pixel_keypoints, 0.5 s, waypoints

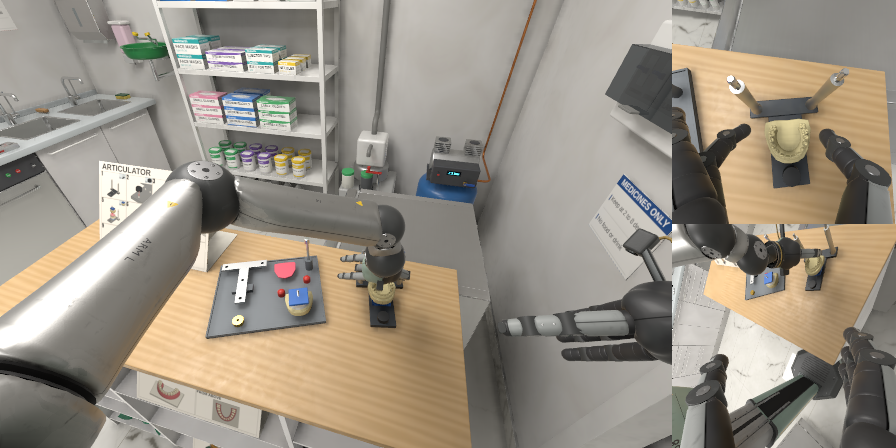R 261 135 360, -57 36 74, 82 26 51, 126, tips 0 -75 145, 23 74 147, 0 74 147, -23 74 147. L 118 133 767, 11 31 95, 98 13 -16, 79, tips 0 51 145, 23 -103 129, 0 -46 147, -23 -103 129. Base. Camera 695, 0 -78 -62

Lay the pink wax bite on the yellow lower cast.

R846645498678653500731664500 L509531522526555520493551508t500497500i500500500m500503500r500500500 B500500500
